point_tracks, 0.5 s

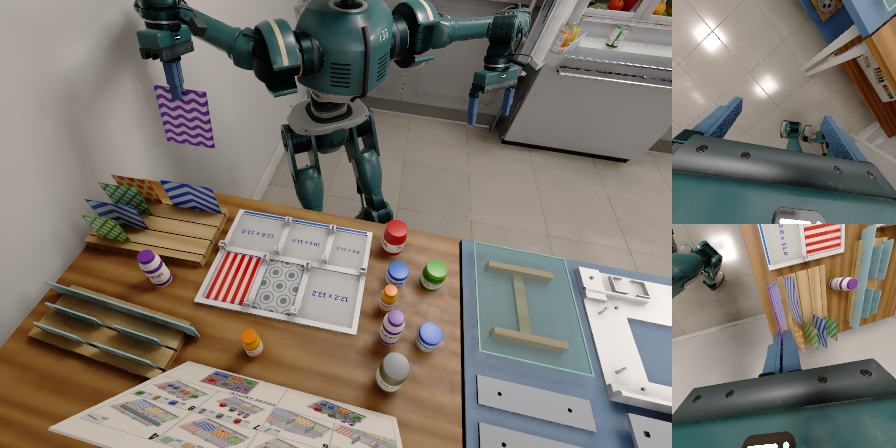R -340 -283 714, -8 79 61, -18 60 -78, 1. L 427 -304 929, 10 81 59, -90 32 -29, 110. Base. Camera 710, 3 -62 -78
0: (163.2, 27.1, 0.640)
1: (179.4, 89.8, 0.722)
2: (174.0, 92.6, 0.706)
10: (495.8, 68.1, 0.859)
11: (469.4, 119.6, 0.910)
12: (505.3, 109.3, 0.948)
base: (0.000, 0.000, 0.000)

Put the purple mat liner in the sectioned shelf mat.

0: (212.1, 47.1, 0.659)
1: (217.7, 109.2, 0.723)
2: (213.2, 110.5, 0.705)
10: (496.0, 68.2, 0.859)
11: (469.6, 119.8, 0.910)
12: (505.4, 109.5, 0.948)
